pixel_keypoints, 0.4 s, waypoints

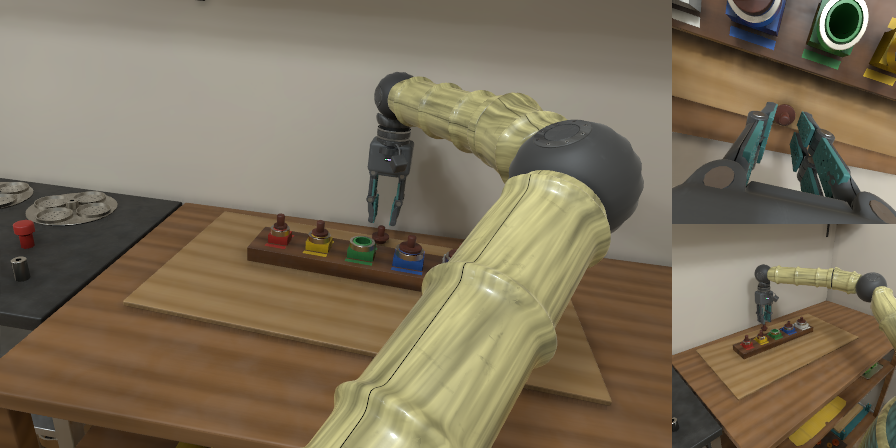R 98 -25 982, -7 91 41, -97 -15 17, 30. Base. Camera 461, 7 -90 -42

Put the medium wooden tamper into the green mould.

R552419515 B500500500
